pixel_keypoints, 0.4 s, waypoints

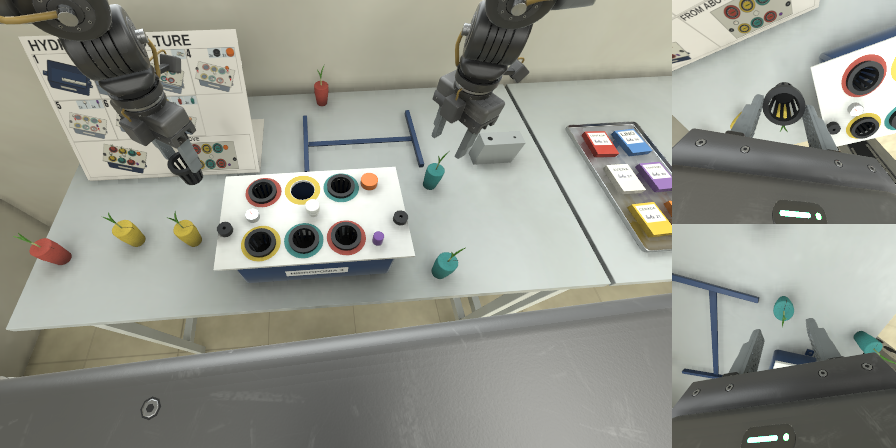R 230 -168 607, 1 49 87, 55 73 -42, 58. L -286 -121 552, 0 49 87, 88 42 -23, 54. Base. Camera 1445, 0 -49 -87

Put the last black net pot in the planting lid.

R634297501 L409316467443410476411391471 B500500500
